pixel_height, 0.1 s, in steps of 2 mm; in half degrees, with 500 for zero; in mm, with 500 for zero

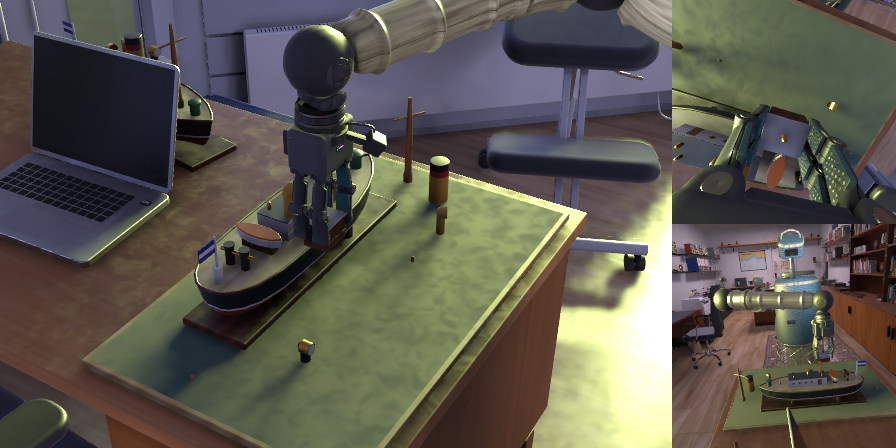R -30 748 1113, 0 100 1, -51 1 -86, 48. Camera 1657, -1 56 83, 100 2 0

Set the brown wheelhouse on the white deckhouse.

R321180475500531500490
